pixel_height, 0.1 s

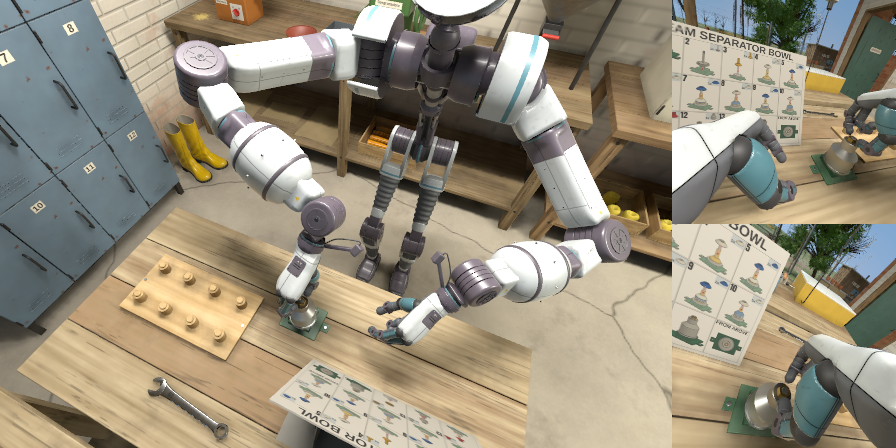R -74 787 352, -1 100 0, -65 0 -76, 14, tips 24 34 133, 26 83 135, 8 54 92. L 126 806 309, -64 71 29, 41 0 91, 19, tips 21 -30 153, 22 -85 155, 9 -54 93. Base. Camera 899, 2 79 61, 100 -2 0

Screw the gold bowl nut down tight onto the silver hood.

R299300113500502500499t500501500i500498500m500500500 L378320093t500500500i500500500m500500500 B500500500
